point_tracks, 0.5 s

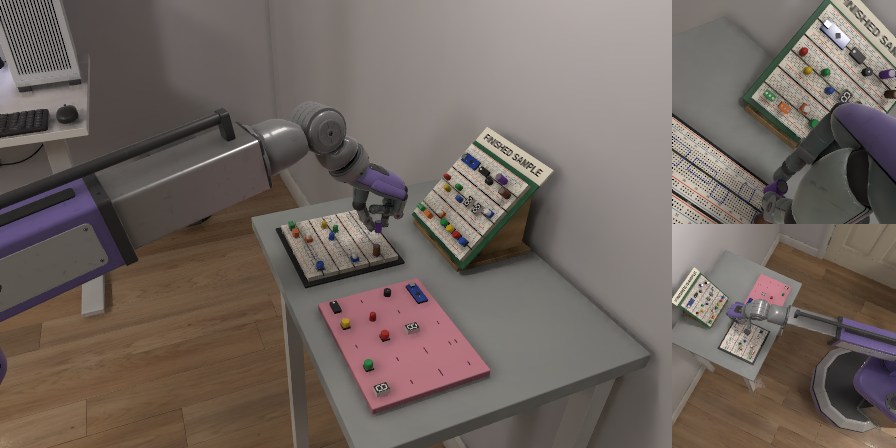R 73 -2 918, 1 83 56, 93 -21 30, 0, tips 16 36 122, 16 60 122, 7 33 79, -8 29 72, -18 31 64. Camera 1379, -1 -83 -56
0: (379.9, 159.4, 0.851)
1: (371.9, 223.0, 0.915)
2: (382.4, 220.6, 0.921)
3: (0.016, 0.036, 0.122)
4: (0.016, 0.060, 0.122)
5: (0.007, 0.033, 0.079)
6: (-0.008, 0.029, 0.072)
7: (-0.018, 0.031, 0.064)

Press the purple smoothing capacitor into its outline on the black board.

0: (380.0, 170.0, 0.872)
1: (372.2, 231.4, 0.936)
2: (382.8, 228.9, 0.942)
3: (0.017, 0.039, 0.121)
4: (0.017, 0.058, 0.122)
6: (-0.009, 0.030, 0.070)
7: (-0.017, 0.031, 0.065)
